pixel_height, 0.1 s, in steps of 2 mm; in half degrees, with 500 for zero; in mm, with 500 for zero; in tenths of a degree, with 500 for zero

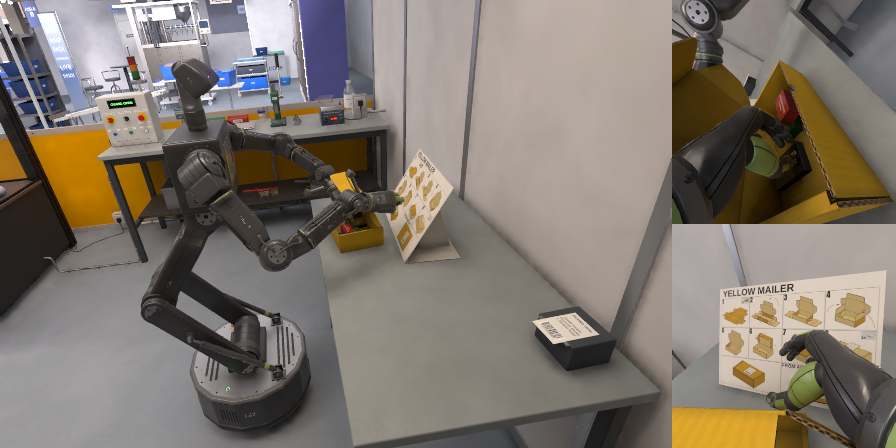R 136 601 1252, 15 65 74, 97 -23 1, 61, tips 15 8 125, 24 84 125, 6 84 125, -10 40 66, -22 39 60. L -1 713 1348, 39 92 -8, -24 18 95, 16, tips 13 -30 124, 24 -61 125, 6 -61 125, -10 -40 66, -22 -39 60. Base. Camera 1530, -4 47 88, 100 8 0

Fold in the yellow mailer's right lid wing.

R388202463499502500499t500501500m500500500r500500500l500500499 L348224400500500502510t508510502i500499500m500500500r499500500l500500500 B500500500
